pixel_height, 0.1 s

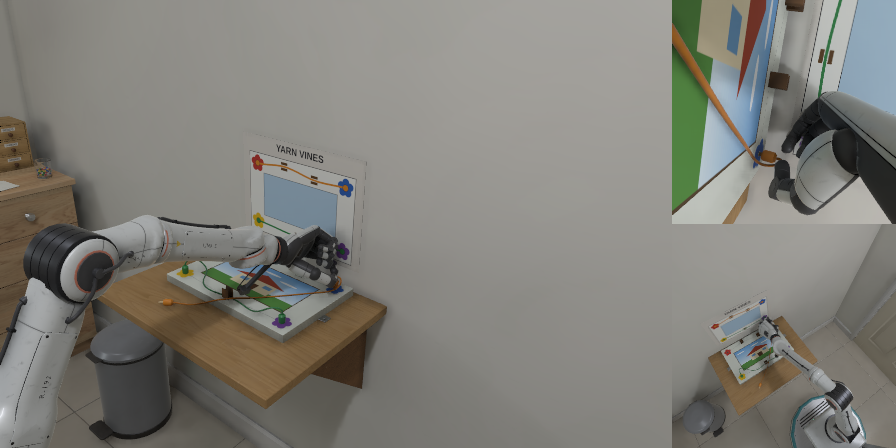R 34 631 1136, 86 51 2, 1 -6 100, 4, tips 24 49 155, 25 85 157, 9 62 105, -14 57 93, -30 56 84. Base. Camera 690, 2 39 92, 100 -4 0

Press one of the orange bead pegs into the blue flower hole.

R338275059500500500496t500502500i501494500m500500501r500500500l501500500 B500500500
